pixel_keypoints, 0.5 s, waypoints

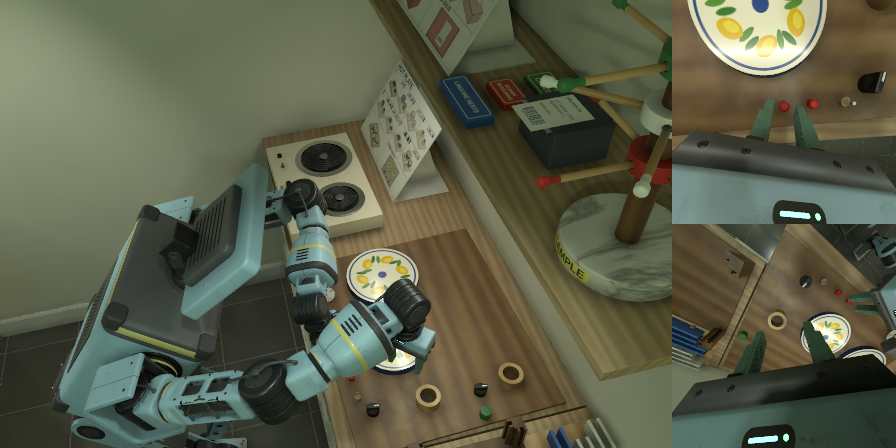R 149 297 1366, 6 70 71, -86 -33 40, 52. L 22 333 1606, 40 66 64, -2 70 -71, 29. Base. Camera 1420, -6 -71 -70

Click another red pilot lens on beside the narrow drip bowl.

R569655500 L490663507508714507509689507 B500500500
